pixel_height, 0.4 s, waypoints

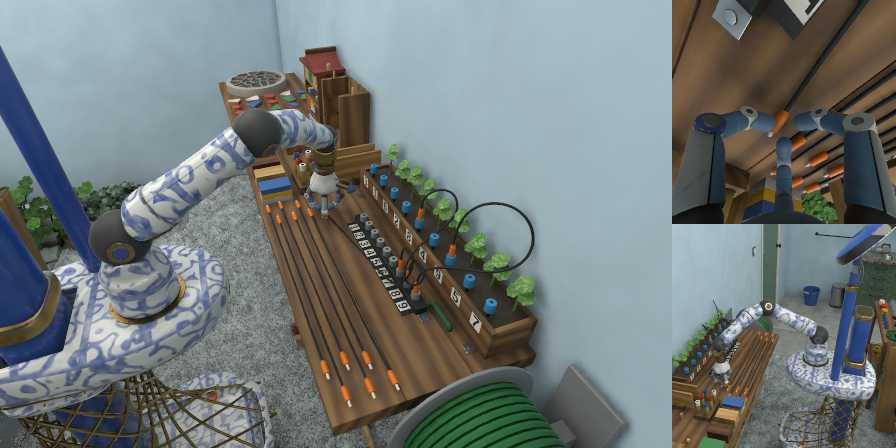R -60 733 1024, -5 100 3, -85 -3 -52, 24, tips 0 -20 133, 18 10 133, -18 10 133. Base. Camera 750, -2 61 79, 100 3 0

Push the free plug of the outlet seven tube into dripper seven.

R324214003500499500499i500500500m499500500 B500500500
